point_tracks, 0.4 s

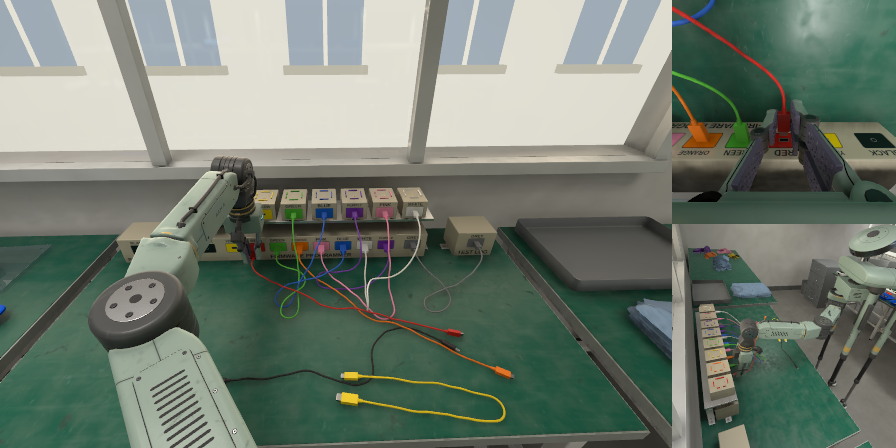R -219 76 817, -1 75 66, -100 2 -3, 16. Base. Camera 566, 0 -84 -54
0: (242.9, 217.2, 0.737)
1: (258.4, 251.9, 0.817)
2: (244.6, 252.2, 0.816)
base: (0.000, 0.000, 0.000)

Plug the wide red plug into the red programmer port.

0: (243.8, 214.3, 0.747)
1: (256.3, 248.9, 0.827)
2: (248.7, 249.1, 0.826)
